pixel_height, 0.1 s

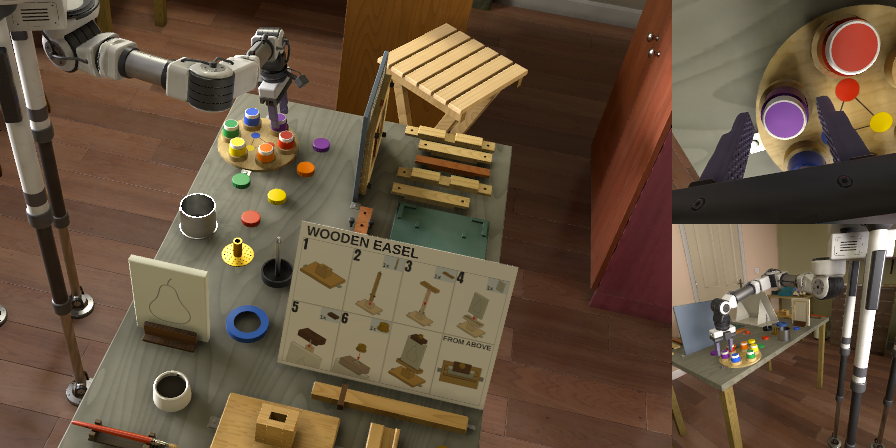R -33 1394 1777, 14 99 -5, -31 0 -95, 56. Base. Camera 1452, 6 71 71, 100 -8 0

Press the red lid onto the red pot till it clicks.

R277108094500501501500 B500500500
